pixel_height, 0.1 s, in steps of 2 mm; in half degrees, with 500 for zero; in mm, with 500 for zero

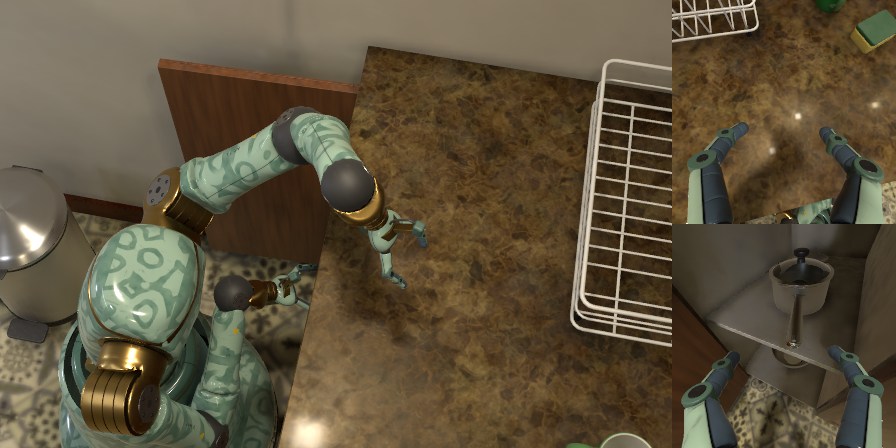R -40 1657 679, 85 45 26, 29 0 -96, 69, tips 0 -40 96, 0 40 97. L 94 1253 550, 51 82 -26, -44 -1 -90, 56, tips 0 34 96, 0 -33 97. Camera 2308, -1 90 44, 100 1 0

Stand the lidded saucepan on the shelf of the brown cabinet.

done
